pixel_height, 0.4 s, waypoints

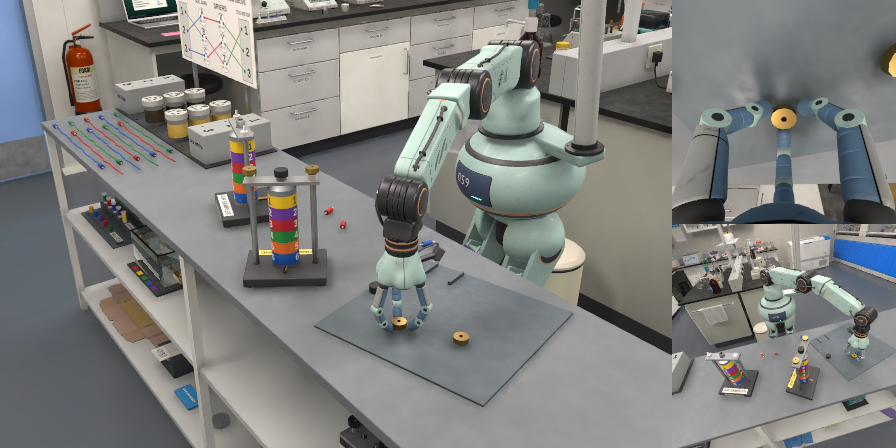R 107 758 1136, 0 100 0, 7 0 -100, 34, tips 0 -24 147, 22 13 147, -22 13 147. Base. Camera 783, -1 44 90, 100 2 0

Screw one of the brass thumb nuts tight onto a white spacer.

R398320022500500500476t500508500i494496500m507497500 B500500500
